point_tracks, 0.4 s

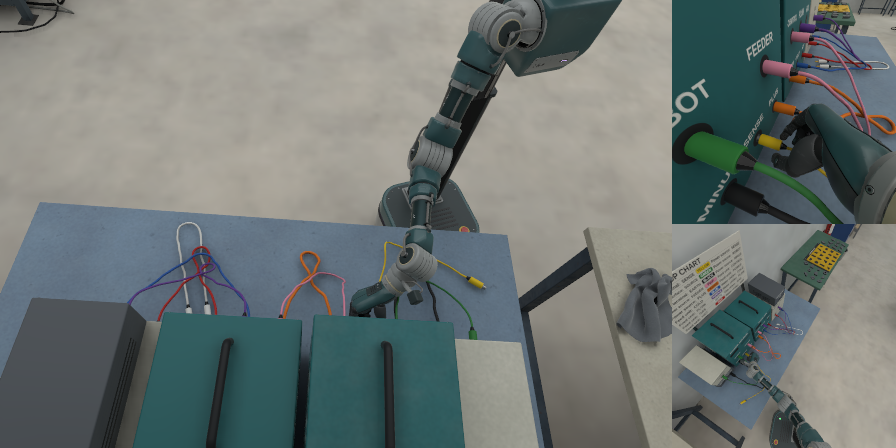R 70 266 1066, -6 90 43, -100 -4 -5, 14, tips 15 27 124, 15 67 126, 6 44 74, -10 40 67, -21 39 60. Base. Camera 1108, 8 -48 -87
0: (368.0, 291.0, 1.014)
1: (370.3, 332.3, 1.066)
2: (356.7, 331.9, 1.065)
3: (0.015, 0.027, 0.124)
4: (0.015, 0.067, 0.126)
5: (0.006, 0.044, 0.074)
6: (-0.010, 0.040, 0.067)
7: (-0.021, 0.039, 0.060)
base: (0.000, 0.000, 0.000)

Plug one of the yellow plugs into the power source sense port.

0: (368.5, 288.5, 1.013)
1: (369.9, 329.2, 1.068)
2: (356.1, 328.5, 1.066)
6: (-0.010, 0.040, 0.066)
7: (-0.021, 0.040, 0.059)
base: (0.000, 0.000, 0.001)
